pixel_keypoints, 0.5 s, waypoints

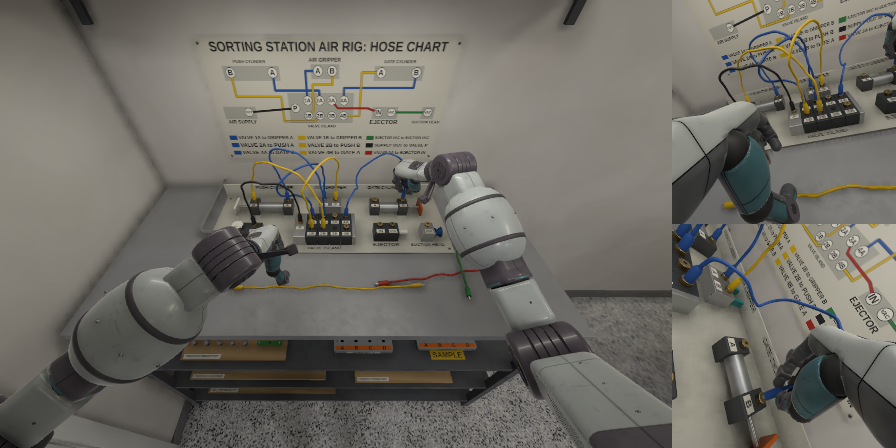R 242 -122 921, 16 37 92, -65 -66 38, 0, tips 20 48 152, 34 71 155, 8 59 151. L -133 100 678, 24 60 76, 26 72 -65, 35, tips 23 -20 140, 23 -96 142, 9 -54 93. Base. Head 0 45. Camera 666, 0 -71 -71

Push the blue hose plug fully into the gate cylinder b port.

R573419501571450501566445501t505528488i497481494m499490495 L426517500449572496446542504t500501500i500500500m500499500 B500500500
